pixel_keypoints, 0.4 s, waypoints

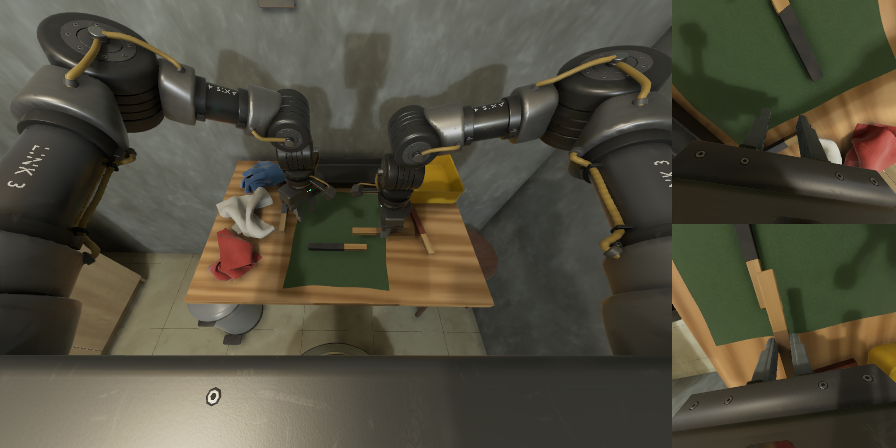R 131 15 627, 0 58 82, 1 -82 58, 19. L -84 -33 653, 0 57 82, -73 56 -39, 37. Base. Head 0 55. Camera 598, 0 -57 -82

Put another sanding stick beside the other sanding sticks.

R519464505516510513517502496 L445417537444467543463461522
